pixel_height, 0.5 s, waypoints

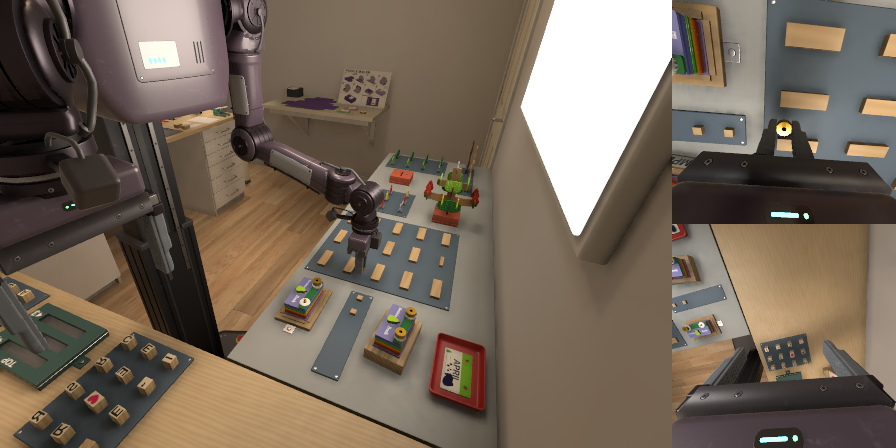R -216 230 231, 0 100 0, -51 0 -86, 110. L 85 560 688, 0 100 0, 37 0 93, 20. Base. Camera 595, 2 53 85, 100 -3 0

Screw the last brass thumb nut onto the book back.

R106292365500500500500 L359255071499489500493 B500500500
